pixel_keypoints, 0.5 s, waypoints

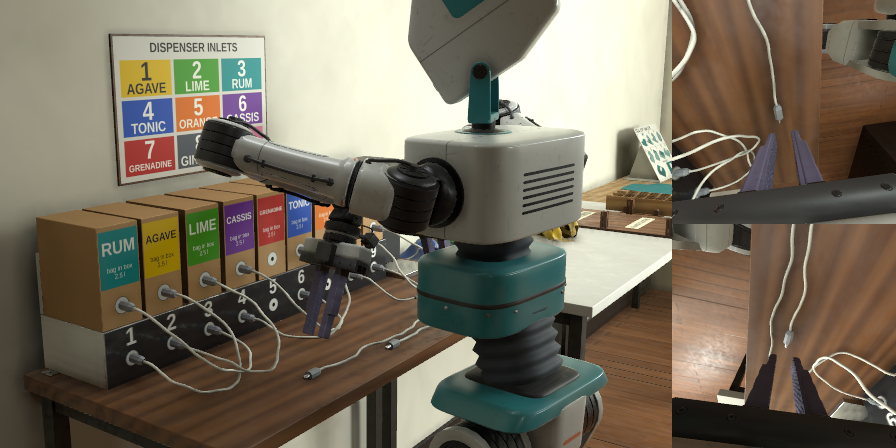R 243 114 1902, 24 81 53, -84 -10 53, 25. L -35 196 1532, -24 96 -14, 80 12 -58, 25. Base. Camera 1451, -1 -98 -21

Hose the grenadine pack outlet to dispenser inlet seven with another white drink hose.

R592560512611622511594618512 L493620513487717513468709513 B500500500
